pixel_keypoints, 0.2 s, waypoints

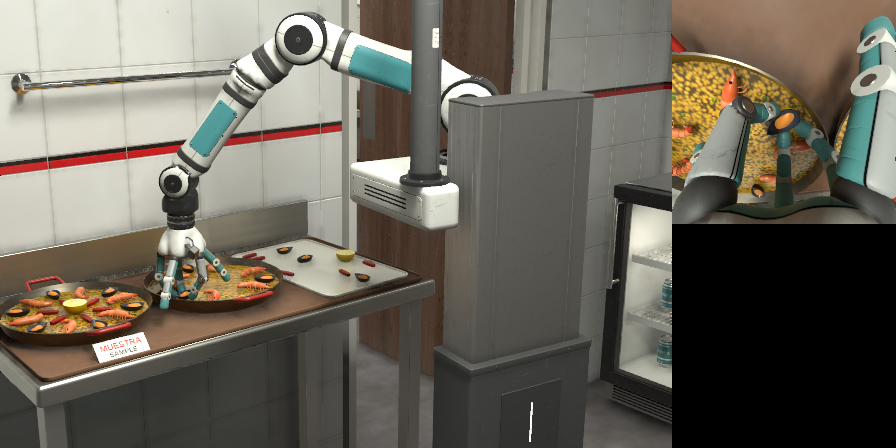R -333 149 2001, 0 97 26, -86 -13 49, 26, tips 0 -21 147, 106 -35 135, 13 17 147, -12 16 147, -106 -35 135. Base. Camera 705, 0 -97 -26

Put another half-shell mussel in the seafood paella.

R346524501355604503343601499t500503499i500500500m499498499r501498499l499500500 B500500500
